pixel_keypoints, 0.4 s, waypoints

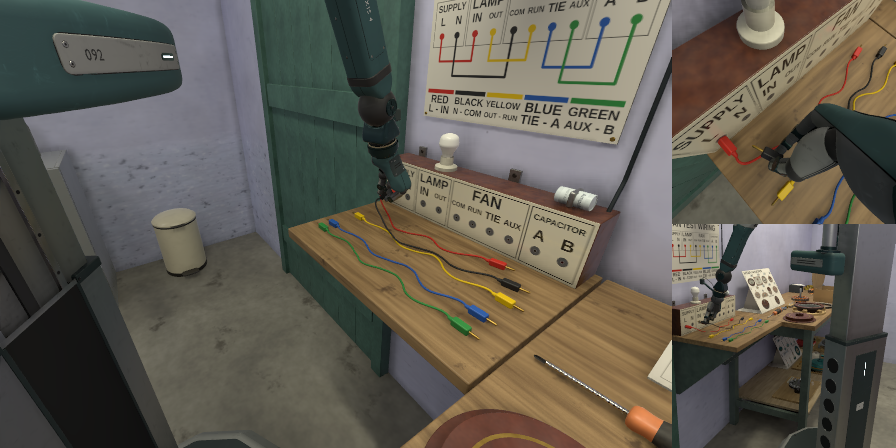R 122 -74 806, -21 40 89, 65 74 -18, 0, tips 15 36 125, 16 58 125, 7 44 64. Base. Camera 368, -2 -89 -45

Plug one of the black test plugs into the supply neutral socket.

R568424507552458510554464510t502517494i503483494m500500501 B500500500
